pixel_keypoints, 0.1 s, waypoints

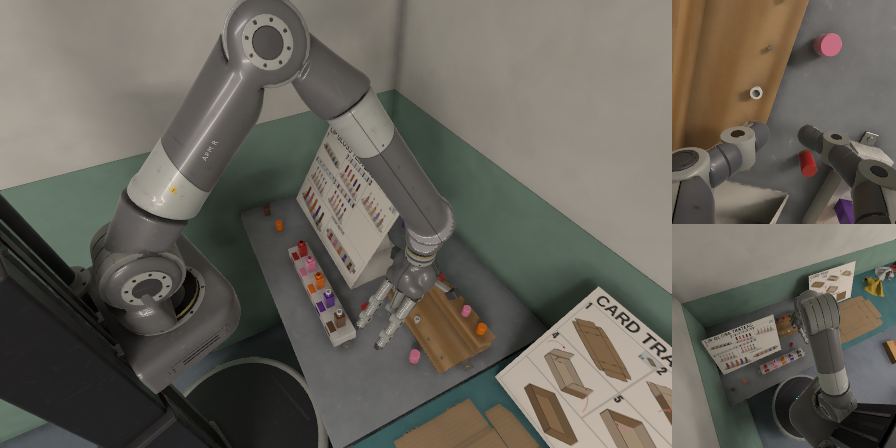R 165 193 835, -2 73 68, -75 44 -50, 25, tips 0 -26 176, 30 125 157, 0 23 178, -30 125 157. Base. Camera 831, -3 -70 -72

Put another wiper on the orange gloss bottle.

R587581521583621517573634522t500500500i500500500m500500500r500499501 B500500500
